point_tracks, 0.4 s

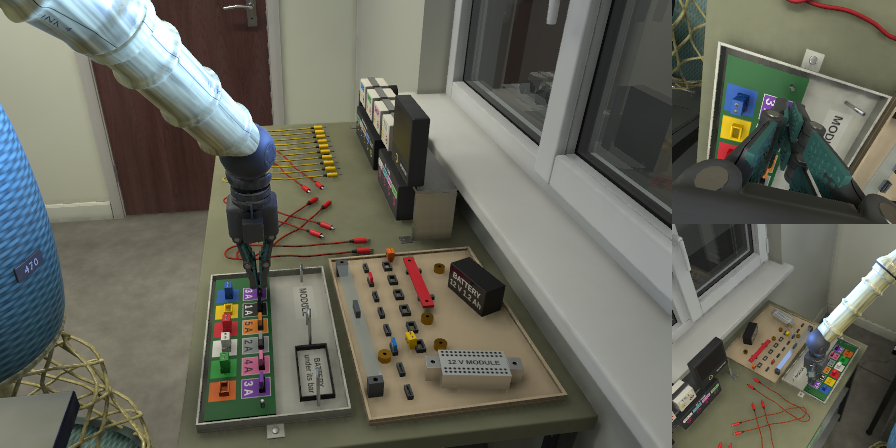R -137 85 950, 0 85 52, 99 -7 11, 4. Base. Camera 620, 0 -86 -51
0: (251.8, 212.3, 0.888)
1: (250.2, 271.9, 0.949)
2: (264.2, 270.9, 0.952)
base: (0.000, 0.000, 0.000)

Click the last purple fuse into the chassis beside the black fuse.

0: (252.2, 217.2, 0.892)
1: (251.8, 276.1, 0.953)
2: (263.2, 275.2, 0.956)
